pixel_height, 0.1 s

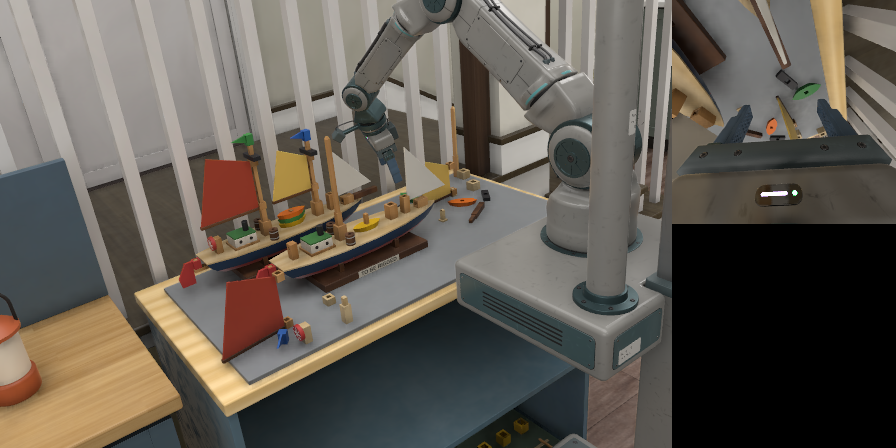R 60 564 1505, 23 95 23, -26 -17 95, 87. Base. Camera 703, -6 42 91, 99 13 0

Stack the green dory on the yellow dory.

R393168126496484491500
